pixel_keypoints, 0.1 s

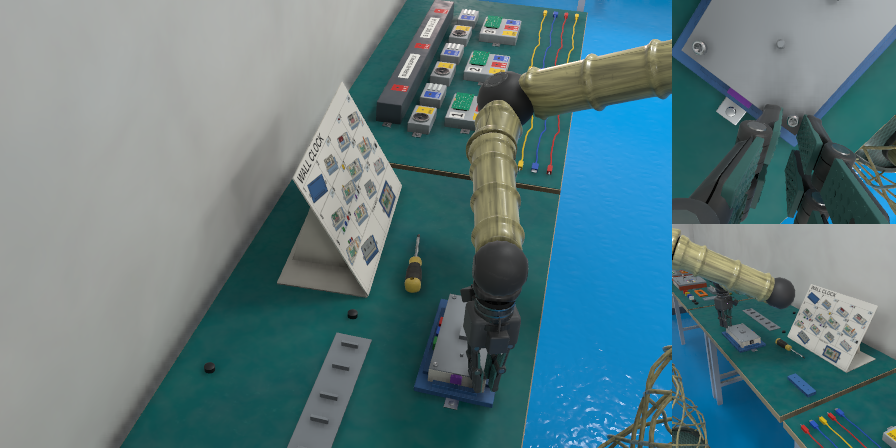R 253 258 1432, -1 82 57, 99 -5 9, 16. Base. Camera 1105, 0 -81 -58

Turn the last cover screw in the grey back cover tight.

R657642501642727497658714506 B500500500
